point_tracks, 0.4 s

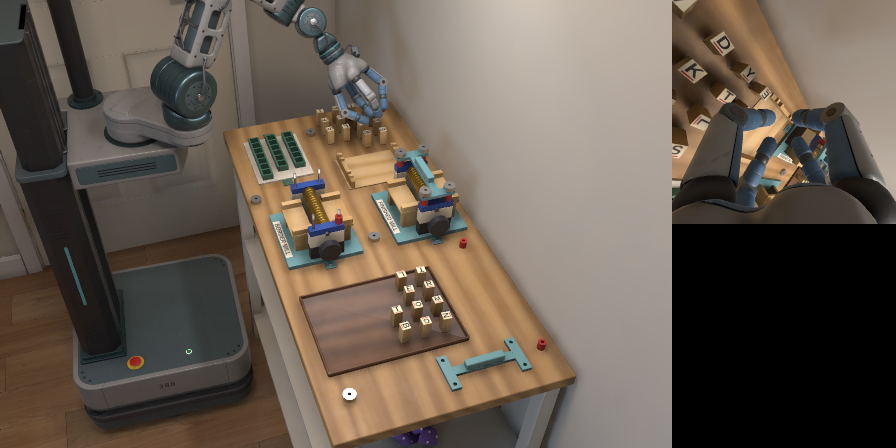R 92 -279 1816, 59 76 28, 25 15 -96, 38, tips 0 -28 158, 28 0 157, 0 28 157, -28 0 157. Base. Camera 1141, 0 -74 -68
0: (344.0, 70.7, 1.783)
1: (368.8, 110.3, 1.844)
2: (375.8, 110.5, 1.789)
3: (0.000, -0.028, 0.158)
4: (0.028, 0.000, 0.157)
5: (0.000, 0.028, 0.157)
6: (-0.028, 0.000, 0.157)
base: (0.000, 0.000, 0.000)

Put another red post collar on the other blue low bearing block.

0: (348.8, 56.0, 1.907)
1: (379.5, 91.1, 1.944)
2: (379.9, 90.2, 1.887)
